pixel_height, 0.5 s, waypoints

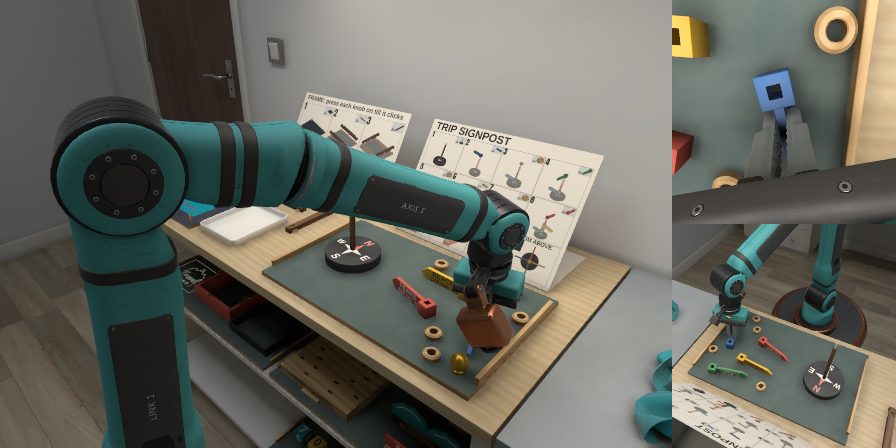R 256 590 711, 7 99 12, 85 0 -53, 7. Camera 624, -1 47 88, 100 3 0

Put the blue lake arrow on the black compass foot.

R468283095500444500493
